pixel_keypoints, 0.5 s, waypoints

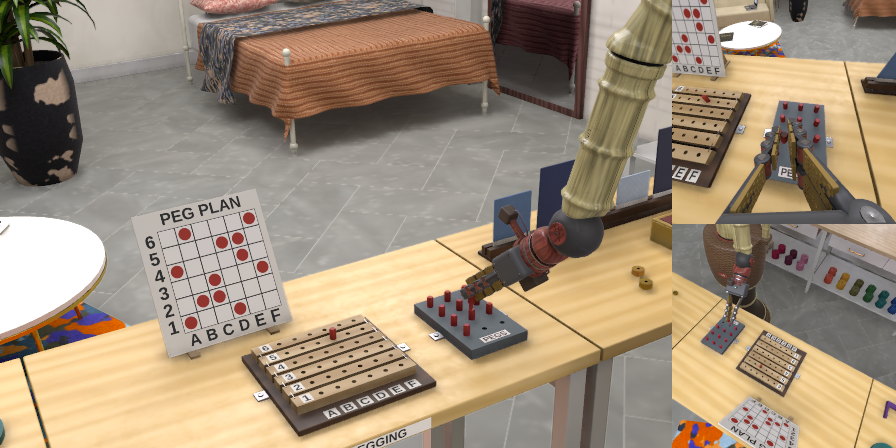R 250 118 1500, -43 39 82, 78 -29 55, 11. Camera 851, -5 -91 -41

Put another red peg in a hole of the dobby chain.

R560574494528606501537601495
